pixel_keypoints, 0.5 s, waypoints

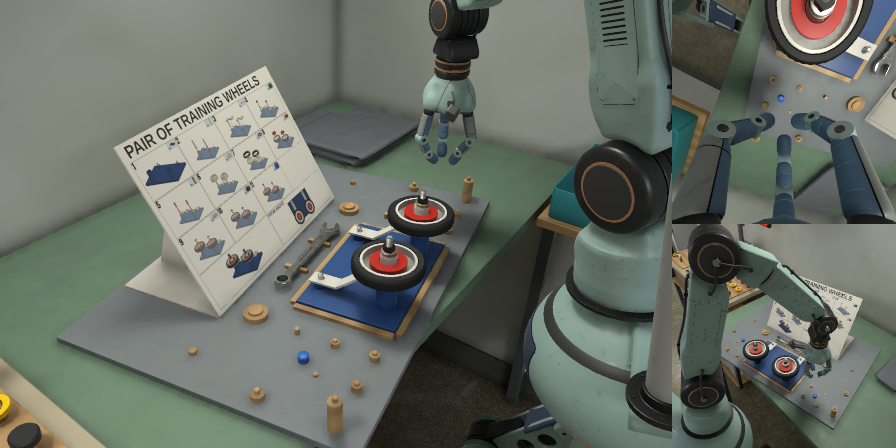R 196 -128 1109, -1 85 53, -81 -32 50, 22, tips 0 -21 146, 16 9 146, -16 9 146. Base. Camera 644, 0 -85 -53

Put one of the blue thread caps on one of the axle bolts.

R611339538617429543592426531t500501500i502501501m498502501 B500500500
